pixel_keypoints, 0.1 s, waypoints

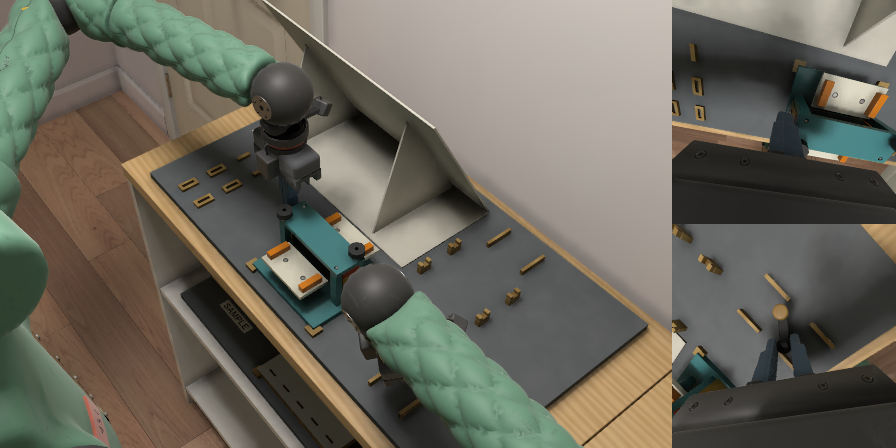R 99 198 1162, 24 51 82, 11 83 -55, 19. L -73 -39 1307, 1 68 73, 61 57 -54, 0. Camera 1033, -1 -68 -73

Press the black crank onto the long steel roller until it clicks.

R565648492564670497563691509 L450375500457466500450455500
